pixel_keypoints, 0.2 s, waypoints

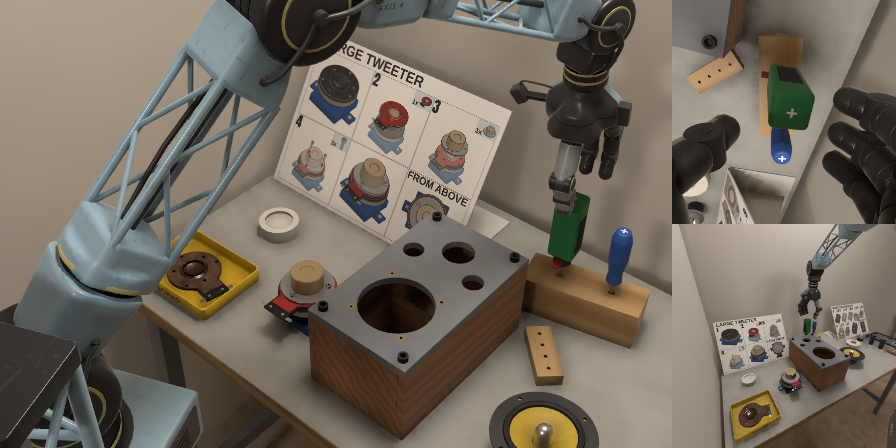R 354 -64 1398, 10 74 67, 48 -62 61, 72, tips 0 -48 176, 30 47 178, 0 47 178, -30 47 178. Camera 1125, -2 -76 -65

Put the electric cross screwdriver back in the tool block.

R739310480723438482743386481t500500500i500500500m500499500r500499500
